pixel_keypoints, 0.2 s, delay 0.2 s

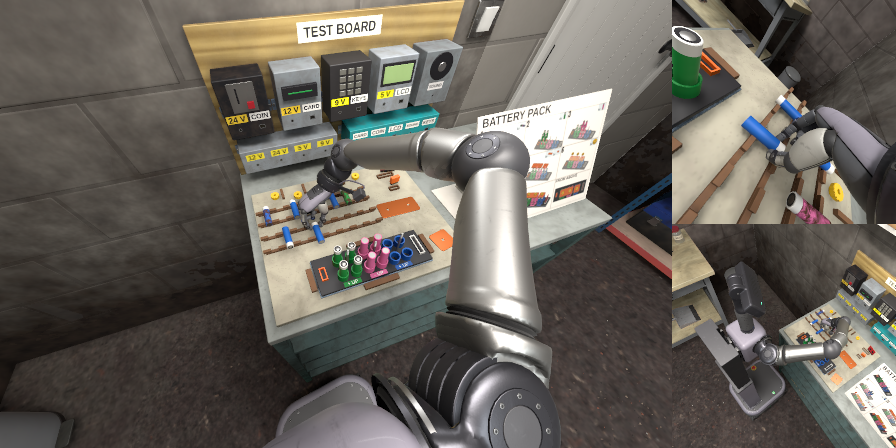R -55 3 646, 5 71 70, -94 27 -20, 7, tips 13 25 104, 13 52 105, 5 37 61, -8 34 54. Base. Head -25 52. Camera 1386, 0 -61 -79

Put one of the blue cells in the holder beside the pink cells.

R474445472480490497474493499t501505499i500497499m500500496r500500497 B500500500
